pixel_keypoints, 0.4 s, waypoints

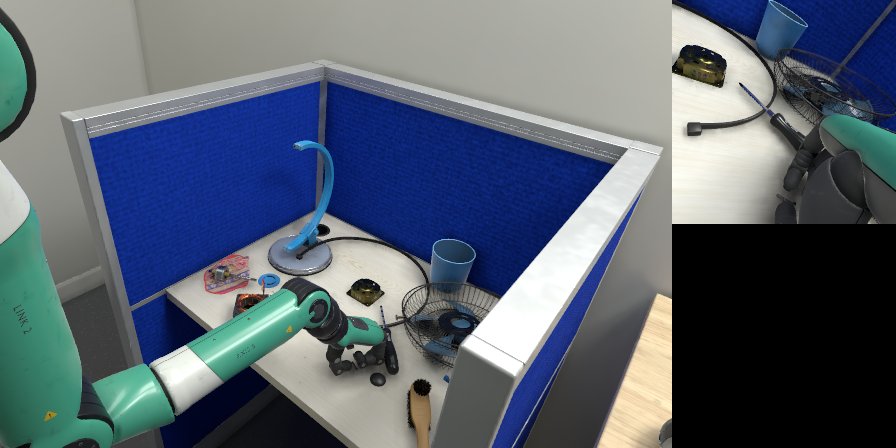R 40 297 946, -5 84 53, 92 -16 35, 5, tips 24 39 133, 27 76 134, 8 54 93. Camera 751, 6 -84 -53

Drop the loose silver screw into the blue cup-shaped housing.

R523651501514715502522712499t500506500i500494501m500500500
